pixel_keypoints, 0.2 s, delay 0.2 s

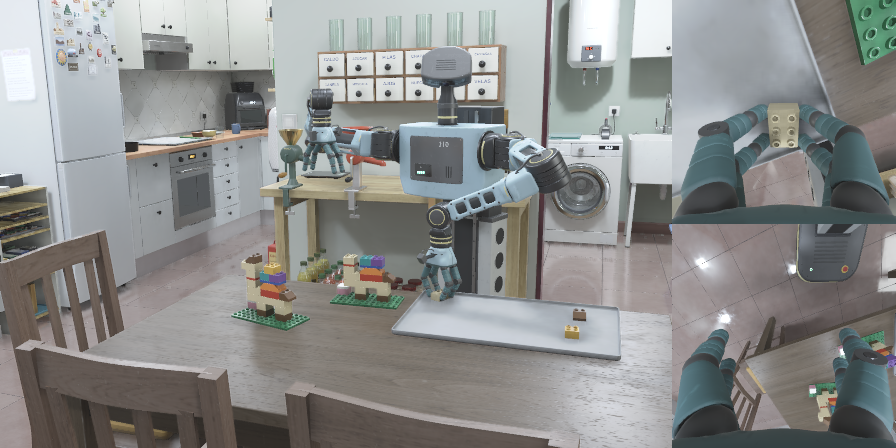R -42 -183 2195, 3 98 21, 74 12 -66, 112, tips 19 -66 131, 19 66 131, -19 66 131, -19 -66 131. L 293 191 1889, 2 98 20, -65 -14 74, 28, tips 19 22 132, 19 -23 131, -19 -22 132, -19 22 131. Camera 609, -2 -98 -21

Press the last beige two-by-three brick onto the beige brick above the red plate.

R485360500t500500500i500500500m500500500r500500500 L603538500598598496606602504t500468482i500546471m500546469r500455471
